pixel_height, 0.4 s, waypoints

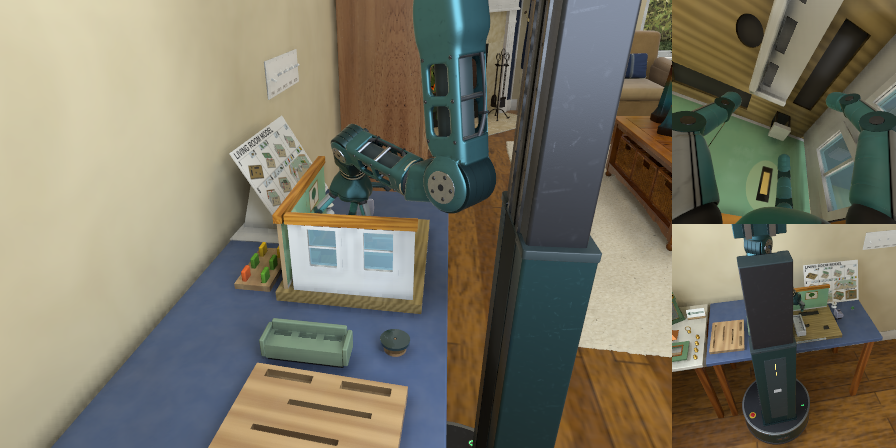R -4 501 974, -18 98 2, -29 -3 -96, 110, tips 0 -64 153, 55 31 153, -55 32 153. Base. Camera 631, -2 44 90, 100 5 0

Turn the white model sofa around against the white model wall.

R365227129494559490511t500495499i505502500m495503500 B500500500
